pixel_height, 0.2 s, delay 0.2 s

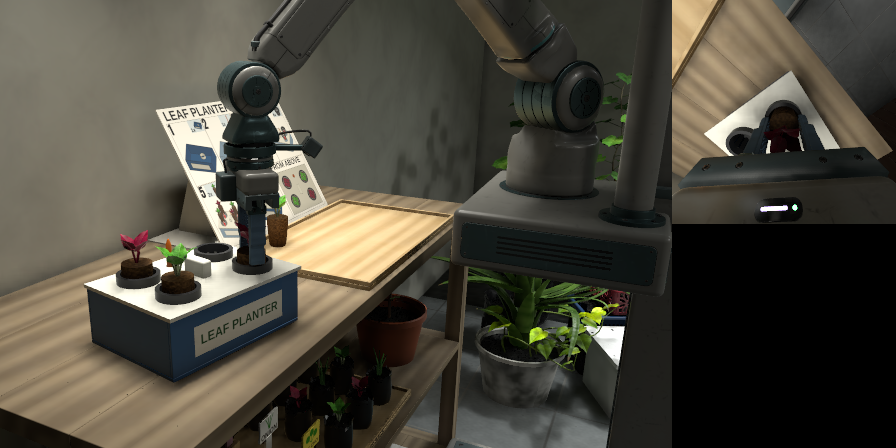R -114 293 862, 0 100 0, 39 0 -92, 40. Base. Camera 404, 0 28 96, 100 -1 0

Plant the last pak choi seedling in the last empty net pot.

R251250111500500500520 B500500500
